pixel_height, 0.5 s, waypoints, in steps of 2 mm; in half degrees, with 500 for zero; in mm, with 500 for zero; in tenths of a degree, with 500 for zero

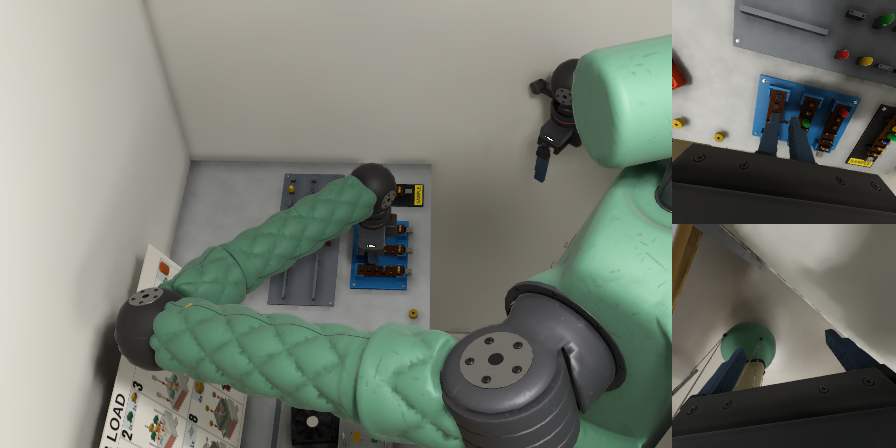R 363 1380 1161, -1 100 0, 68 1 74, 110. L -11 1449 991, -1 100 0, 7 0 100, 15. Base. Camera 2359, -5 80 59, 100 6 0

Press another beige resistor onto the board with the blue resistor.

R557157489501499500500 L390261450499501500494 B500500500
